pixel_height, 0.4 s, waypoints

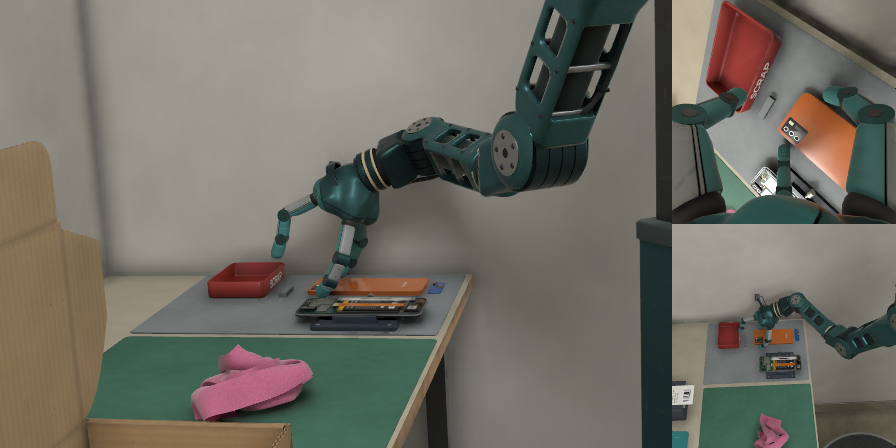R -53 363 1548, -47 88 11, 85 48 -20, 100, tips 0 -56 152, 51 30 153, -52 30 153. Base. Camera 395, -1 19 98, 100 6 0

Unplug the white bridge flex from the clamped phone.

R319250059500500499497t500501500i497498499m500500499 B500500500
